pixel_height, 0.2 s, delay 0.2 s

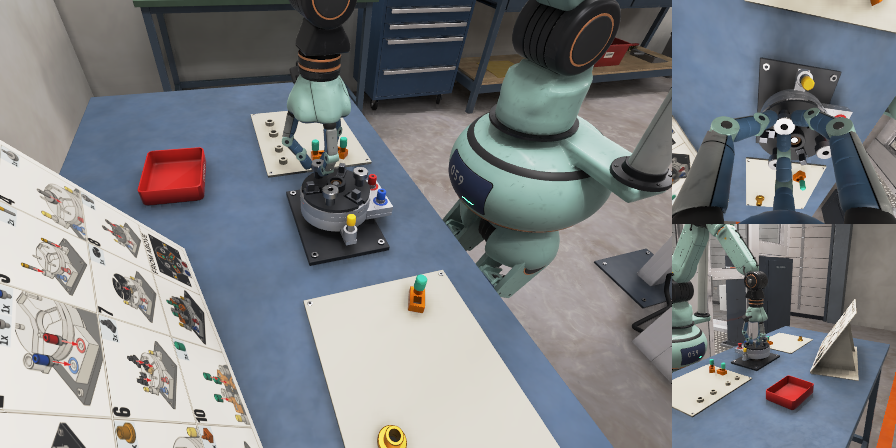R -15 347 526, 0 100 0, 100 0 -7, 19, tips 0 -17 145, 15 9 146, -15 9 145. Base. Camera 453, 3 68 73, 100 -4 0

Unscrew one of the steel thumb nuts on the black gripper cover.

R317162106500527500508t500497500i503502500m496502500
